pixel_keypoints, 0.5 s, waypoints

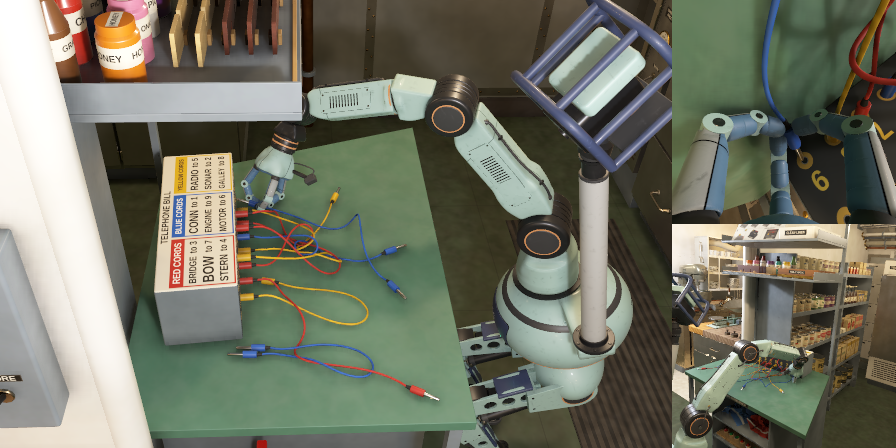R -182 -37 1726, -39 89 21, -63 -9 -77, 5, tips 0 -7 130, 11 11 133, -9 -2 130. Base. Camera 1112, 2 -76 -65

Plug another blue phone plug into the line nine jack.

R443407502426478500421476503t500510493i481484484m517497489 B500500500
